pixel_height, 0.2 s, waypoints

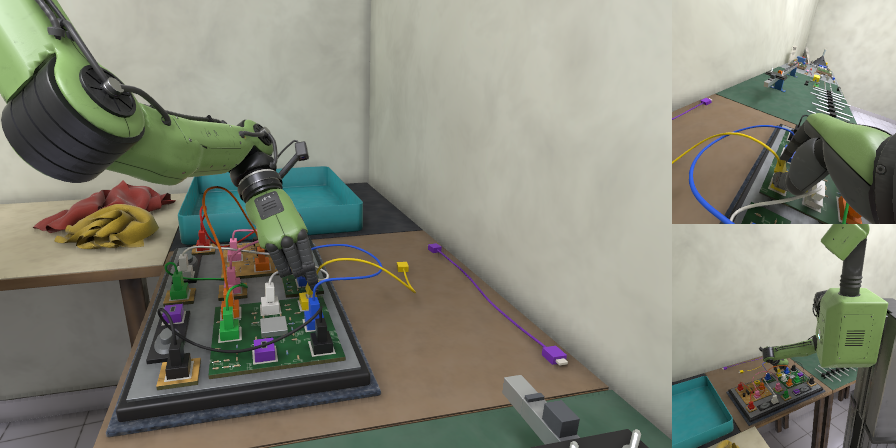R -39 281 585, 33 94 3, 22 -5 -97, 7, tips 15 32 124, 15 62 126, 7 45 62, -10 43 56. Base. Camera 359, 0 32 95, 100 1 0

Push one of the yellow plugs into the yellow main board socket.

R308279076500500501493t501510497i502490497m500499501r500500500 B500500500
